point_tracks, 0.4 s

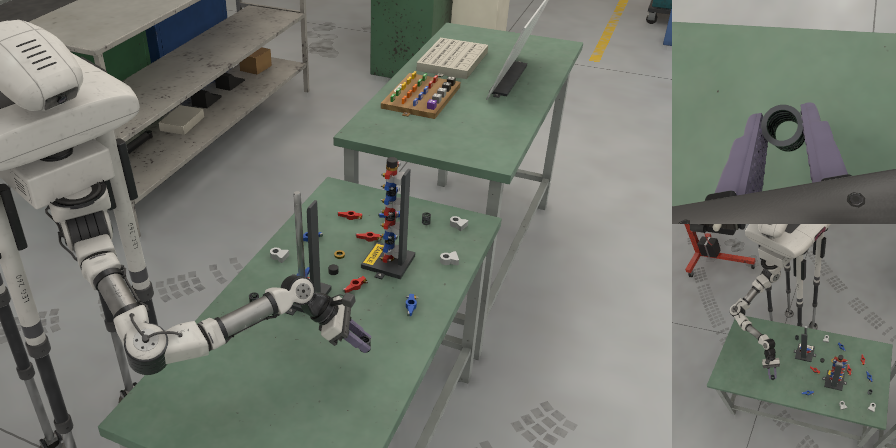R 70 289 1805, 72 60 35, -9 58 -81, 27. Base. Camera 1354, -2 -82 -58
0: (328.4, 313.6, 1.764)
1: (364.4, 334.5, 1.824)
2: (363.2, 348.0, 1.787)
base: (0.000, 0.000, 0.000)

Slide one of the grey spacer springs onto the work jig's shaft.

0: (311.8, 279.5, 1.753)
1: (348.1, 303.7, 1.807)
2: (348.0, 309.2, 1.791)
